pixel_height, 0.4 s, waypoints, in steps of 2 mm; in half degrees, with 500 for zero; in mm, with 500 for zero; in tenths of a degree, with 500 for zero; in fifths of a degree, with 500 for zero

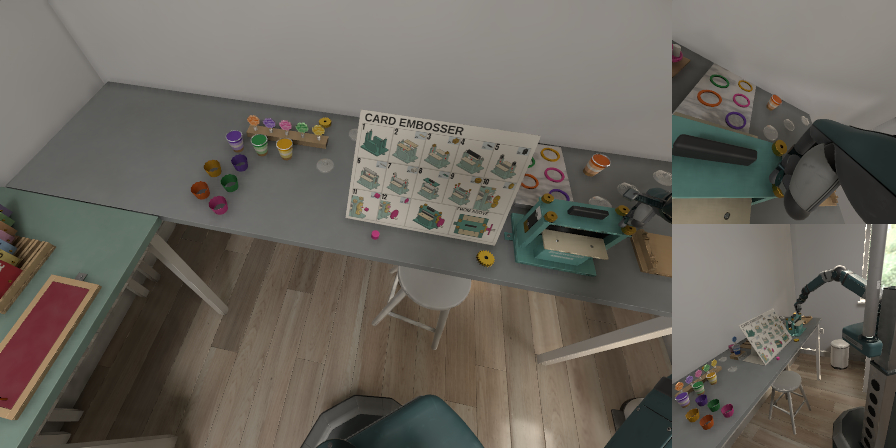R 673 610 386, 0 100 0, 68 0 74, 0, tips 21 42 81, 20 34 119, 6 44 75. Base. Head 64 58. Camera 1617, 0 85 53, 100 0 0

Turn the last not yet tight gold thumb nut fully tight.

R631219505500500499500t500502499i493535510m500500500 B500500500 E500500
